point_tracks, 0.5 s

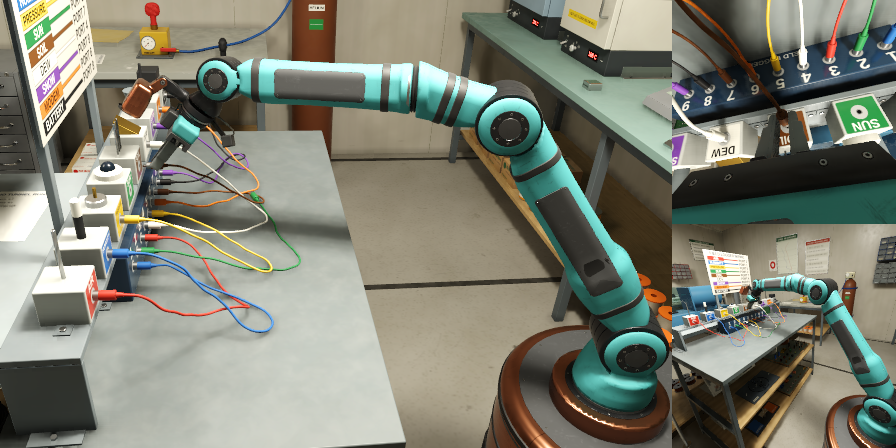R -367 -129 1264, -66 69 31, 12 51 -85, 13. Base. Camera 1521, 4 -86 -51
0: (190.7, 117.4, 1.226)
1: (157.7, 157.2, 1.278)
2: (155.7, 164.0, 1.250)
base: (0.000, 0.000, 0.000)

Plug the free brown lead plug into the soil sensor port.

0: (180.7, 117.2, 1.223)
1: (147.6, 158.4, 1.270)
2: (146.3, 162.6, 1.252)
